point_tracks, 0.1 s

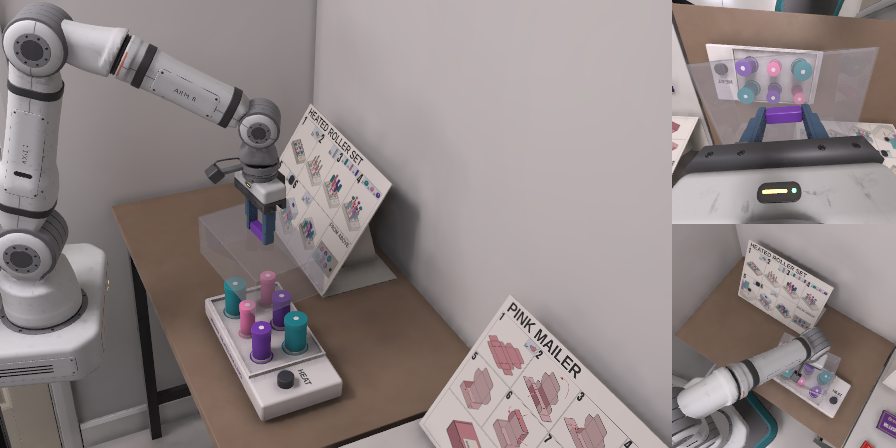R -143 11 1439, -5 82 56, -56 -49 66, 50. Base. Camera 1085, 5 -83 -56
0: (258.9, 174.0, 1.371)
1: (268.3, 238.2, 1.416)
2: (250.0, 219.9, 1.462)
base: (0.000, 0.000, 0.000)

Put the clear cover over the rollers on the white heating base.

0: (262.1, 193.2, 1.372)
1: (268.4, 256.1, 1.417)
2: (255.8, 239.1, 1.460)
